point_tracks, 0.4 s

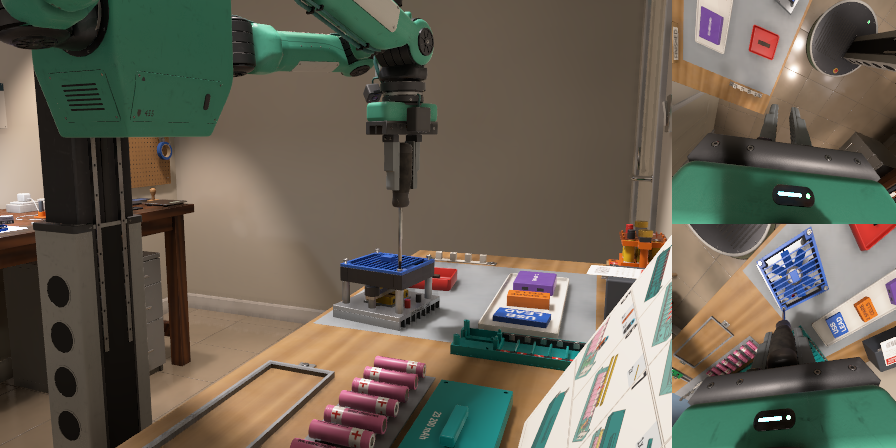R 104 -67 904, 1 99 15, 79 -10 61, 29. L 106 -326 1239, 0 99 14, -98 -2 18, 18. Base. Camera 309, -1 -99 -15
0: (401.7, 102.9, 0.886)
1: (389.6, 181.4, 0.889)
2: (411.9, 179.9, 0.919)
10: (384.5, 14.0, 1.222)
11: (375.3, 72.2, 1.243)
12: (392.8, 71.8, 1.236)
base: (0.000, 0.000, 0.000)

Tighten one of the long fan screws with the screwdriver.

0: (401.2, 104.8, 0.887)
1: (394.2, 182.7, 0.901)
2: (404.7, 182.2, 0.910)
10: (384.6, 14.1, 1.222)
11: (375.4, 72.2, 1.243)
12: (392.9, 71.8, 1.236)
